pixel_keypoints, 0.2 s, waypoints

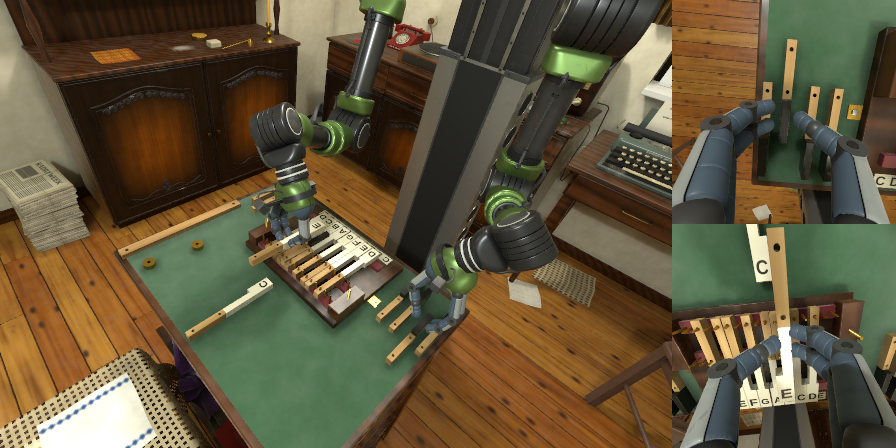R -100 31 749, -19 74 65, -69 -57 45, 6, tips 0 -11 144, 12 13 146, -12 13 146. L 172 179 673, -30 85 44, -71 -51 49, 20, tips 0 19 145, 12 -18 147, -12 -18 146. Base. Camera 1397, 11 -74 -66

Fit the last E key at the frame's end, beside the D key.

R459431559457500553452494549t500526485i500478489m500477488 L616563499581628498596646502t500499500i500500500m500500500 B500500500
